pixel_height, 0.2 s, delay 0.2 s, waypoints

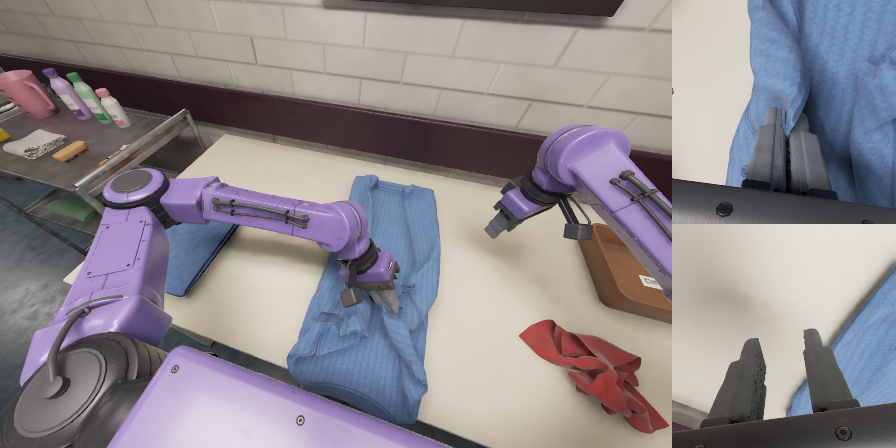R 361 417 322, 4 99 13, -92 8 -38, 32. L 109 478 174, 50 80 -35, -77 59 24, 7. Base. Head 17 52. Camera 554, 0 78 62, 100 0 0

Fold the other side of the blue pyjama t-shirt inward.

R500226137 L376304050493502486498 B500500500
